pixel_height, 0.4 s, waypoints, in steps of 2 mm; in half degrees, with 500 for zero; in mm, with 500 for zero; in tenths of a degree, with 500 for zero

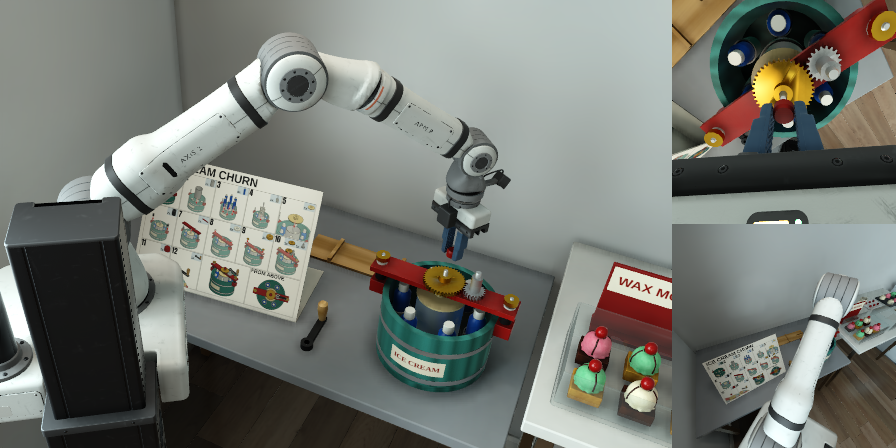R 280 834 1061, 0 100 0, 55 0 -83, 21. Base. Camera 1852, 4 59 80, 100 -6 0

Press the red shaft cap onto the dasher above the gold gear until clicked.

R452254502500500499479 B500500500
